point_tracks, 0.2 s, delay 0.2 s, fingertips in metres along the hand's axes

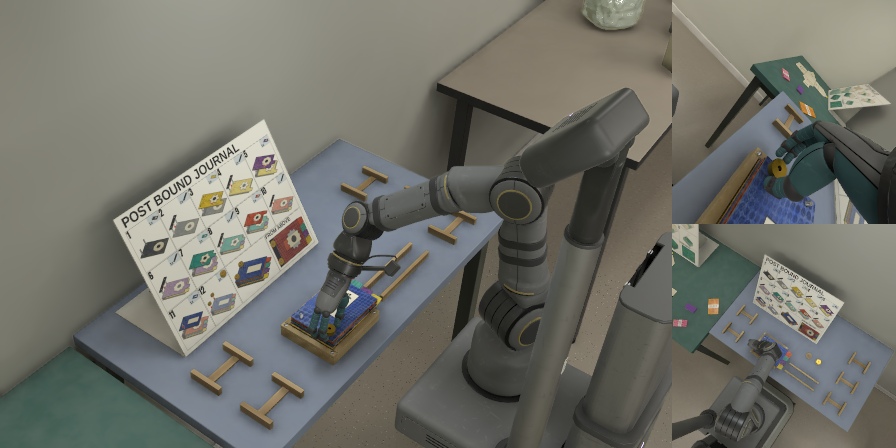R -11 195 1633, -3 76 65, -63 49 -60, 28, tips 13 19 104, 18 60 105, 4 60 105. Base. Camera 1264, 4 -76 -64
0: (330.7, 281.5, 1.555)
1: (337.2, 320.4, 1.648)
2: (320.9, 335.0, 1.619)
3 thumb: (0.013, 0.019, 0.104)
4 index: (0.018, 0.060, 0.105)
5 middle: (0.004, 0.060, 0.105)
base: (0.000, 0.000, 0.000)

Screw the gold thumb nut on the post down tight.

0: (330.5, 280.2, 1.557)
1: (325.6, 317.5, 1.652)
2: (331.9, 336.1, 1.617)
